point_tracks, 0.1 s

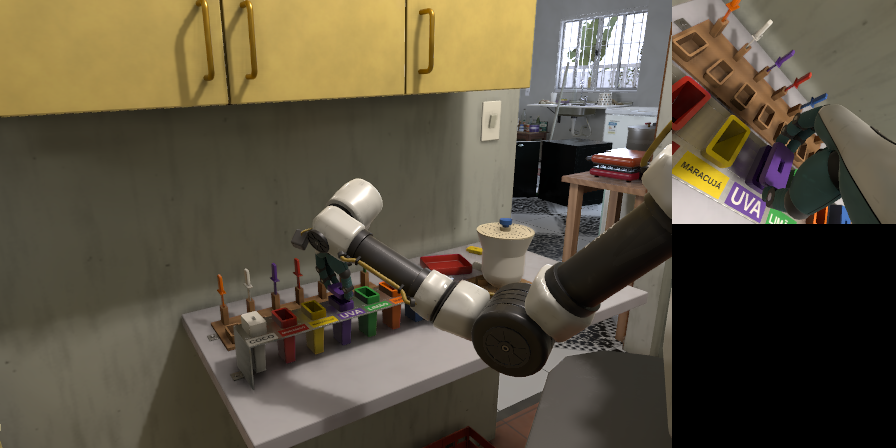R 6 124 959, 20 90 39, -50 -25 83, 47, tips 15 16 124, 23 78 125, 6 78 125, -10 43 56, -22 42 51. Base. Camera 517, -3 -96 -28
0: (325.5, 232.0, 0.912)
1: (347.1, 292.8, 0.931)
2: (330.0, 280.6, 0.987)
3: (0.015, 0.016, 0.124)
4: (0.023, 0.078, 0.125)
5: (0.006, 0.078, 0.125)
6: (-0.010, 0.043, 0.056)
7: (-0.022, 0.042, 0.051)
base: (0.000, 0.000, 0.000)

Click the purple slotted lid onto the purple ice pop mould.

0: (327.3, 233.6, 0.917)
1: (345.6, 293.2, 0.941)
2: (332.4, 283.7, 0.984)
3: (0.018, 0.053, 0.113)
4: (0.021, 0.058, 0.121)
5: (0.005, 0.058, 0.119)
7: (-0.021, 0.041, 0.052)
